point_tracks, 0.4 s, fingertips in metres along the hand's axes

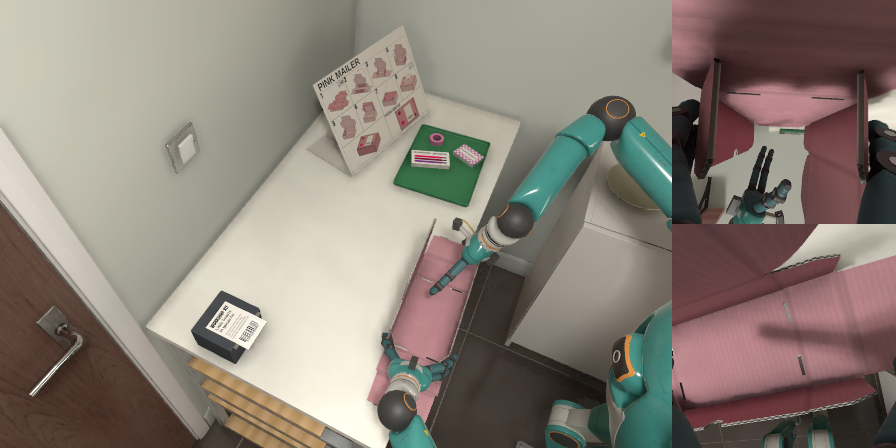R 277 109 1183, -39 49 78, 59 -52 62, 126, tips 0 -98 130, 12 97 132, -12 97 132. L 188 288 1110, 32 -24 92, -92 -31 24, 126, tips 0 80 143, 12 -77 145, -12 -79 143. Base. Camera 1880, 0 -62 -78
0: (479.6, 245.3, 1.090)
1: (435.0, 285.4, 1.138)
2: (461.6, 251.0, 1.229)
3 thumb: (0.000, -0.098, 0.130)
4 index: (0.012, 0.097, 0.132)
5 middle: (-0.012, 0.097, 0.132)
10: (407.5, 376.7, 1.000)
11: (387.0, 337.2, 1.127)
12: (448.5, 360.9, 1.092)
13 thumb: (0.000, 0.080, 0.143)
14 index: (0.012, -0.077, 0.145)
15 middle: (-0.012, -0.079, 0.143)
base: (0.000, 0.000, 0.000)

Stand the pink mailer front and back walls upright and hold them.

0: (486.8, 214.1, 1.132)
1: (444.3, 257.0, 1.158)
2: (475.6, 240.8, 1.255)
10: (407.7, 377.5, 1.002)
11: (388.2, 338.7, 1.130)
12: (447.7, 361.6, 1.095)
13 thumb: (0.000, 0.069, 0.148)
14 index: (0.012, -0.061, 0.150)
15 middle: (-0.012, -0.069, 0.148)
